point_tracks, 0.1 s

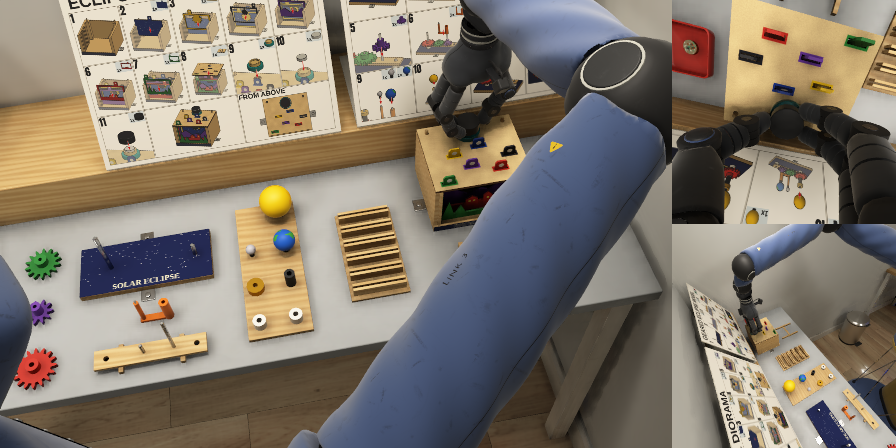R 230 -180 1286, 7 58 81, -94 30 -14, 30, tips 0 -26 176, 15 26 177, -15 28 177. Base. Camera 1096, -6 -58 -81
0: (475.4, 64.9, 1.189)
1: (483.0, 113.5, 1.290)
2: (455.9, 121.8, 1.283)
3: (0.000, -0.026, 0.176)
4: (0.015, 0.026, 0.177)
5: (-0.015, 0.028, 0.177)
base: (0.000, 0.000, 0.000)

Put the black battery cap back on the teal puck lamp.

0: (474.7, 66.2, 1.190)
1: (479.3, 119.4, 1.285)
2: (458.3, 118.4, 1.289)
3: (0.000, -0.018, 0.174)
4: (0.015, 0.019, 0.176)
5: (-0.015, 0.021, 0.176)
